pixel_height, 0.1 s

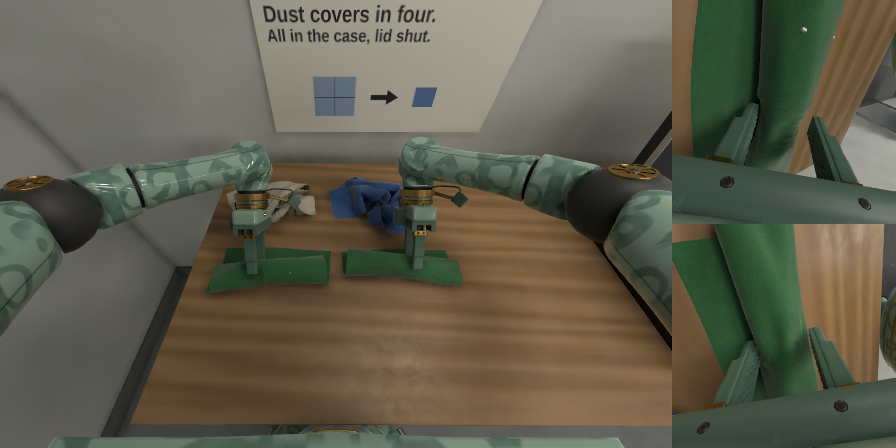R 168 483 285, 0 76 -65, 0 -65 -76, 48. L -171 482 273, 1 75 -66, 1 -66 -75, 48. Base. Head 0 52. Camera 517, 0 78 62, 100 0 0

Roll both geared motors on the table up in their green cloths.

R412256036502500500509 L255261037502500500509 B500500500
